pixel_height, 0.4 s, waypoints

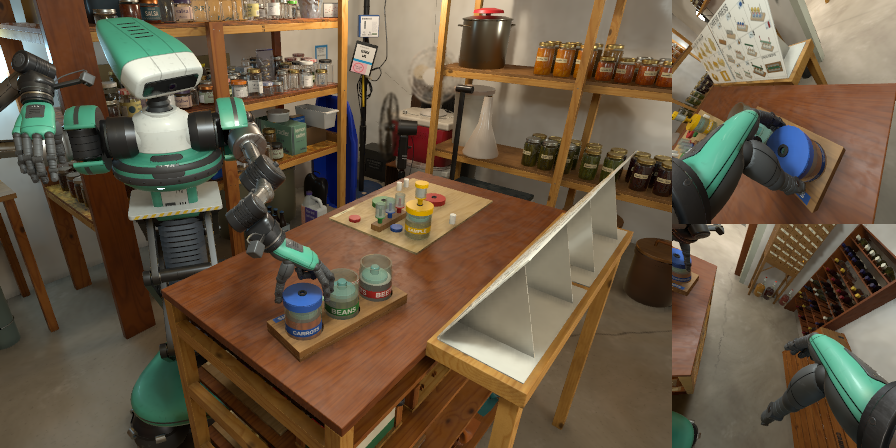R -607 327 921, 0 100 0, 31 0 -95, 96, tips 15 -12 123, 21 106 124, 4 106 125, -13 107 122, -28 104 102. L -69 569 787, 0 100 -1, -99 -1 -13, 88, tips 15 5 125, 23 -98 125, 6 -99 125, -10 -41 66, -22 -39 59. Base. Camera 686, 0 45 89, 100 0 0

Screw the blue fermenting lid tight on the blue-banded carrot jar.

R056166359 L302295116500500500489t500495501i500507500m500507500r500500500l500500500 B500500500
